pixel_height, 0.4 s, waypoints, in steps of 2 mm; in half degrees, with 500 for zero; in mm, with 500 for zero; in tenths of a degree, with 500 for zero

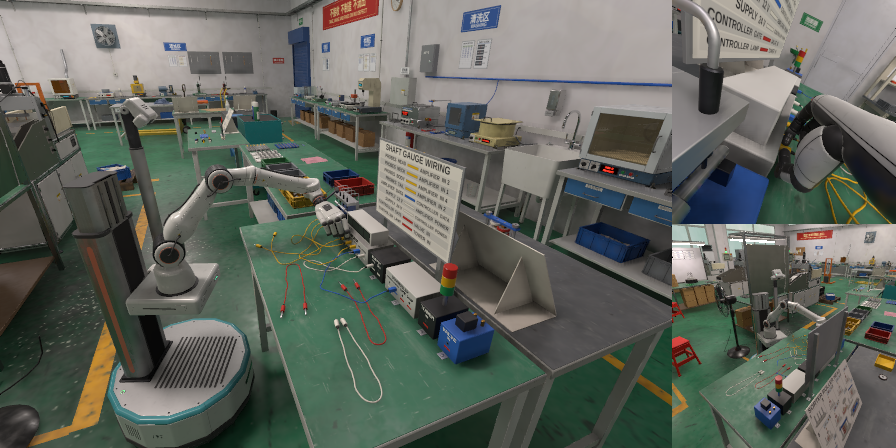R 39 698 1335, 34 93 -16, 37 -29 -88, 0, tips 22 53 154, 26 79 157, 9 64 89, -15 61 79, -31 59 72. Base. Camera 1554, 0 42 91, 100 0 0

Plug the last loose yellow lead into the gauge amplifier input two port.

R343239427500501500500t500499500i500500500m500499500r500500500l501500500 B500500500
